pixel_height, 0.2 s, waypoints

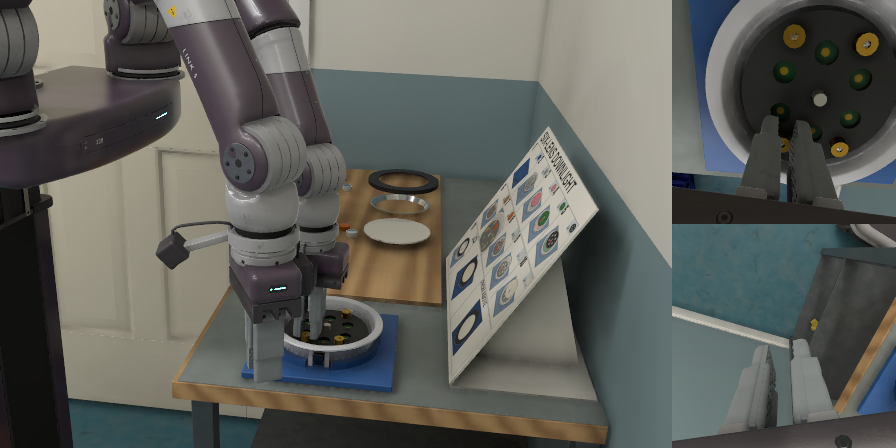R -60 416 673, 1 100 0, -36 0 93, 17. L -21 502 910, -2 100 0, 98 1 -22, 12. Base. Camera 553, 1 36 93, 100 -4 0

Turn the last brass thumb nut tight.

R263361138 L310326051499559500495 B500500500
